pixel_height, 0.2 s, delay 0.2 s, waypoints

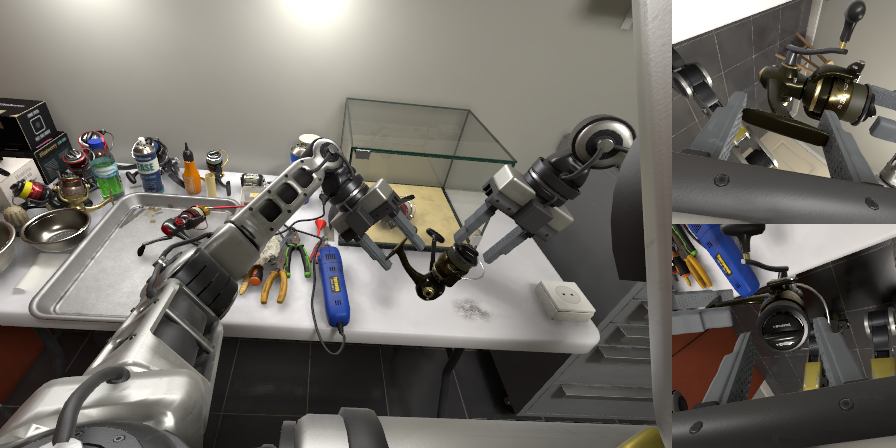R 256 335 412, -42 90 4, 89 42 -18, 50. L 152 390 443, 72 59 -36, 59 -80 -12, 63. Camera 579, 6 61 79, 100 -10 0

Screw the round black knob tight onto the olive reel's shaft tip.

R475245242541412496500 L400252189502499499490
